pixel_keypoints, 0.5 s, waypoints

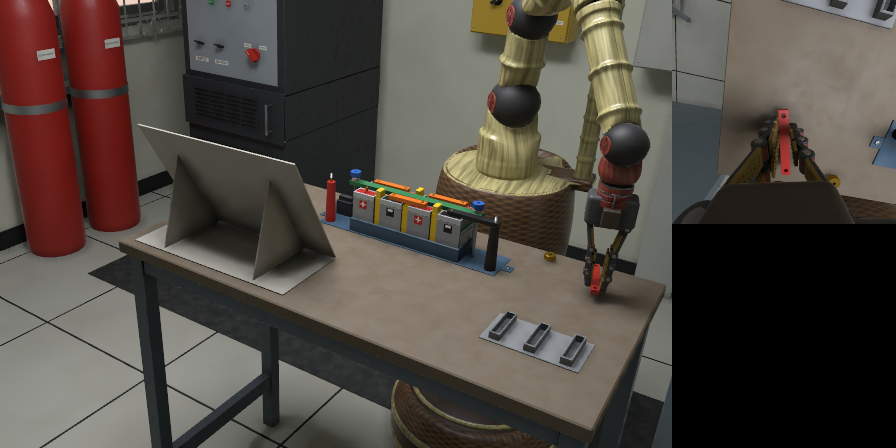R 522 107 1393, -3 91 42, -94 -17 29, 15. Base. Camera 713, 2 -91 -42

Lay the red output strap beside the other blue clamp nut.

R742410491737496492727493491 B500500500
